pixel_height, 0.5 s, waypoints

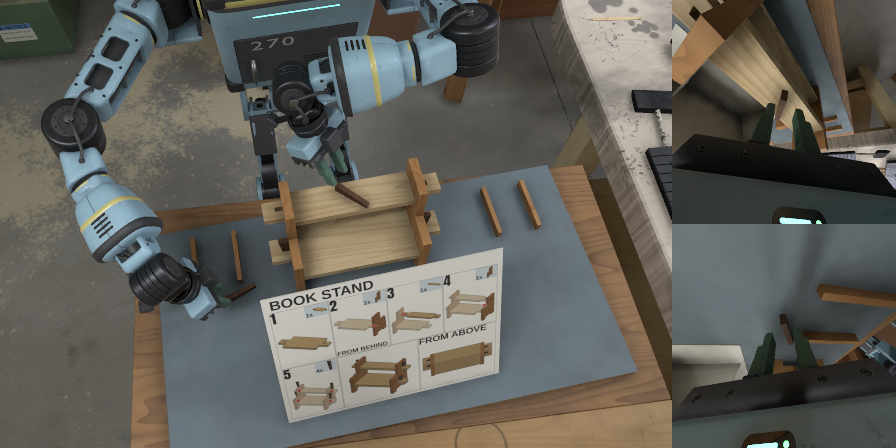R -239 1150 452, 34 92 22, -55 1 83, 26. L -5 984 637, 34 91 -23, 56 0 83, 26. Base. Camera 1227, 0 88 47, 100 0 0

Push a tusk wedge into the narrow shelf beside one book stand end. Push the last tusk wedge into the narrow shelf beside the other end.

R230295041500499499500 L342188207
